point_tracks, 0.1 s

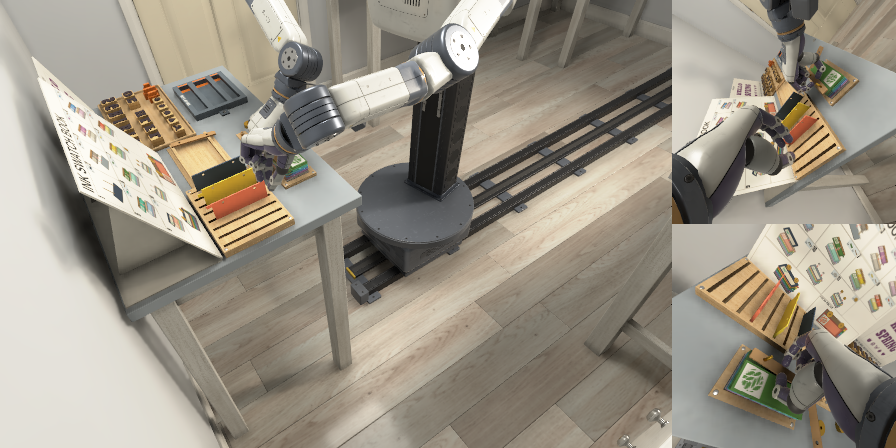R -142 -154 1029, 6 65 76, -85 43 -29, 5, tips 19 32 107, 19 58 108, 6 45 62, -10 43 56, -22 42 51. L -124 -83 821, -26 72 64, 54 66 -53, 12, tips 15 -33 125, 23 -60 125, 6 -61 126, -10 -40 66, -21 -39 59. Base. Camera 1467, -6 -69 -72
0: (264.0, 113.0, 0.938)
1: (278.4, 154.2, 1.033)
2: (268.9, 158.3, 1.026)
3: (0.019, 0.032, 0.107)
4: (0.019, 0.058, 0.108)
5: (0.006, 0.045, 0.062)
6: (-0.010, 0.043, 0.056)
7: (-0.022, 0.042, 0.051)
10: (278.8, 121.6, 0.744)
11: (271.5, 183.5, 0.812)
12: (263.5, 172.8, 0.829)
13: (0.015, -0.033, 0.125)
14: (0.023, -0.060, 0.125)
15: (0.006, -0.061, 0.126)
16: (-0.010, -0.040, 0.066)
17: (-0.021, -0.039, 0.059)
base: (0.000, 0.000, 0.000)

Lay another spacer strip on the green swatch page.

0: (264.0, 113.0, 0.938)
1: (277.5, 154.6, 1.032)
2: (269.8, 158.0, 1.026)
3: (0.019, 0.034, 0.106)
4: (0.019, 0.056, 0.107)
7: (-0.021, 0.041, 0.051)
10: (279.0, 121.5, 0.744)
11: (271.7, 183.5, 0.812)
12: (263.5, 172.6, 0.829)
16: (-0.010, -0.040, 0.065)
